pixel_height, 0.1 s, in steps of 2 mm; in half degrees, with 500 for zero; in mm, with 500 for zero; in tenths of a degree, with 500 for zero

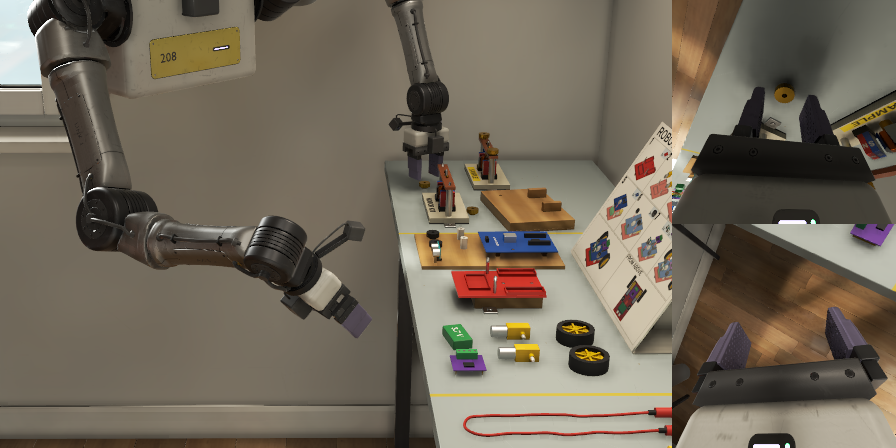R 4 652 1384, 51 74 44, 61 5 -79, 94. L 208 697 2234, 0 100 0, 86 0 51, 45. Base. Camera 1557, 0 35 94, 100 0 0

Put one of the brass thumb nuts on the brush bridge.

R337309453 L424178421 B500500500
